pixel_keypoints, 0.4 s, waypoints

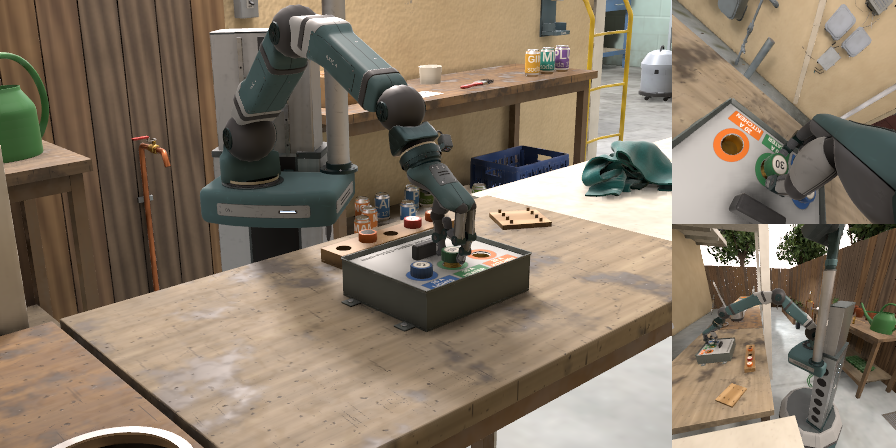R 179 42 1267, 2 96 29, 53 24 -82, 17, tips 14 24 125, 16 67 126, 7 44 70. Base. Camera 511, -3 -95 -30

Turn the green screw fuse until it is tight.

R616425500606532502624543498t501495500i500504500m500500500 B500500500
